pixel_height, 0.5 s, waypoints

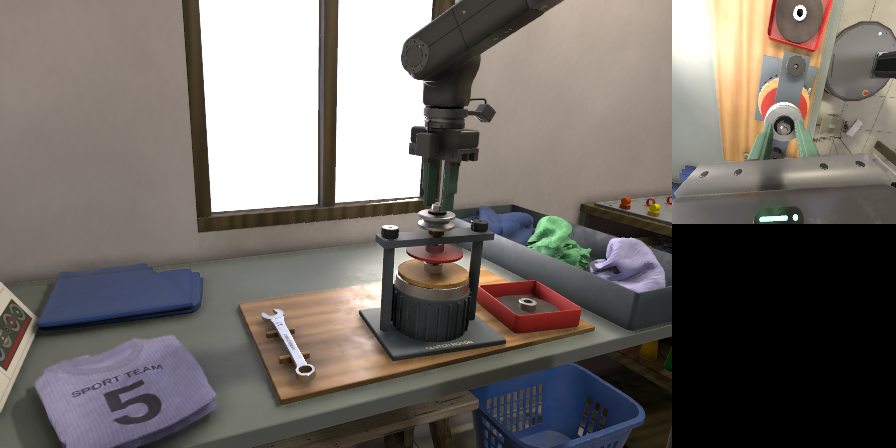R 175 173 754, 0 100 0, 54 0 -84, 31. Base. Camera 423, 0 28 96, 100 -2 0

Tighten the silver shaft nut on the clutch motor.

R437200250500394500469
